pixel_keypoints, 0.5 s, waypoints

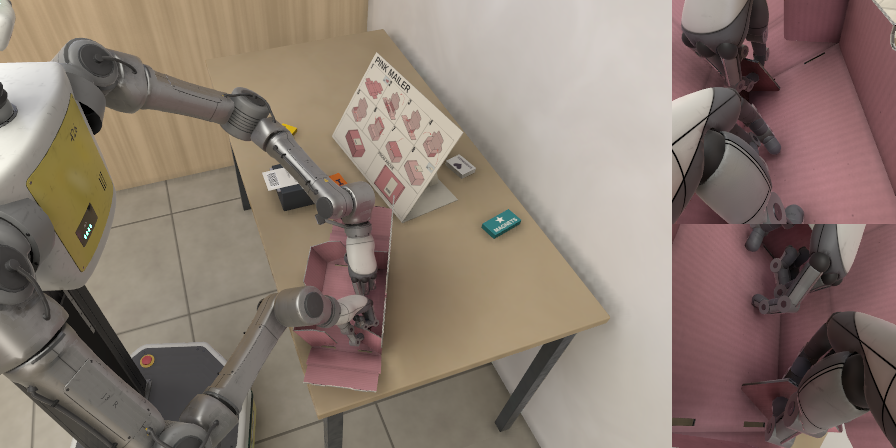R 64 254 1170, 39 79 48, 59 -61 53, 0, tips 18 43 121, 20 56 123, 7 50 66, -11 47 60. L 50 160 1286, 1 67 74, -19 -73 66, 35, tips 14 -16 124, 15 -88 126, 7 -47 80, -11 -43 72. Base. Camera 1884, 0 -66 -75

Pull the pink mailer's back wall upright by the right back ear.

R509615508526675508531666508t503527485i506475481m500499502r500500500 L520541487515570491520601488t499502502i500497501m500500500r500500500 B500500500
